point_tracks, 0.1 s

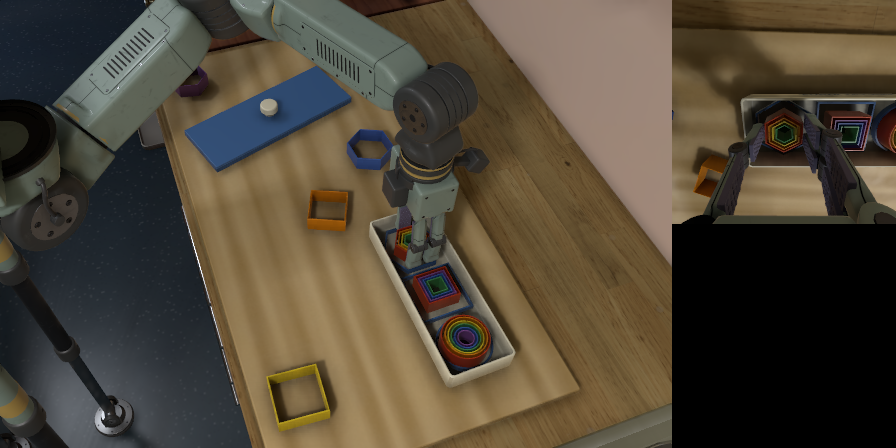R 105 17 952, -1 60 80, 36 75 -56, 49. Base. Camera 1727, 1 -60 -80
0: (421.8, 177.8, 0.856)
1: (401.7, 216.3, 0.971)
2: (423.2, 255.2, 0.933)
base: (0.000, 0.000, 0.000)

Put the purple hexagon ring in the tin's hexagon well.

0: (422.5, 172.9, 0.849)
1: (400.6, 209.4, 0.967)
2: (425.7, 254.6, 0.922)
